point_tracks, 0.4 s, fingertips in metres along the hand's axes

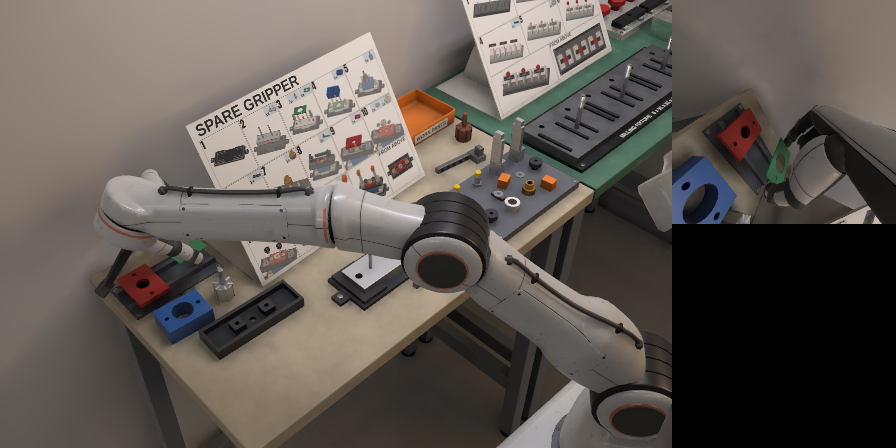R -272 31 1284, 41 35 84, -72 -45 53, 50, tips 21 17 177, 22 114 178, 9 63 92, -15 60 81, -31 59 74. Base. Camera 942, -4 -74 -67
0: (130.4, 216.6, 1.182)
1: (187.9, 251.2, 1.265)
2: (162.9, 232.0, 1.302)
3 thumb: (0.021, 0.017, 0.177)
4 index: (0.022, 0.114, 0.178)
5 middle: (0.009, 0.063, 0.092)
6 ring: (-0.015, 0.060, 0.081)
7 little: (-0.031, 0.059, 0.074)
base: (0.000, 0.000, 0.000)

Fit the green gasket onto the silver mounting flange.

0: (129.0, 212.6, 1.176)
1: (184.2, 245.3, 1.263)
2: (164.6, 230.4, 1.292)
3 thumb: (0.021, 0.024, 0.177)
4 index: (0.022, 0.108, 0.178)
6 ring: (-0.014, 0.059, 0.081)
7 little: (-0.030, 0.059, 0.075)
